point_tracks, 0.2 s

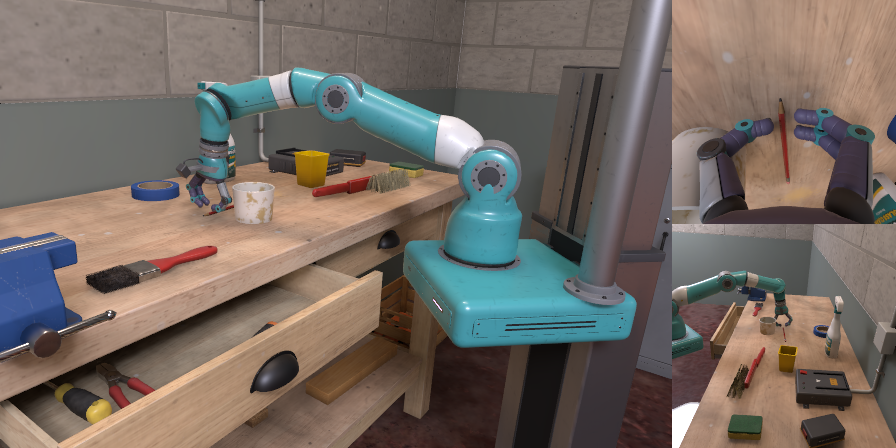R -278 -33 1131, -18 90 40, -83 -35 43, 18, tips 0 -17 108, 10 16 109, -10 16 109. Camera 1214, 4 -95 -30
0: (212.1, 155.5, 1.083)
1: (214.0, 210.8, 1.123)
2: (201.3, 204.8, 1.139)
3: (0.000, -0.017, 0.108)
4: (0.010, 0.016, 0.109)
5: (-0.010, 0.016, 0.109)

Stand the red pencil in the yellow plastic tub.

0: (212.2, 159.8, 1.085)
1: (214.2, 214.8, 1.126)
2: (201.3, 208.7, 1.142)
4: (0.010, 0.017, 0.109)
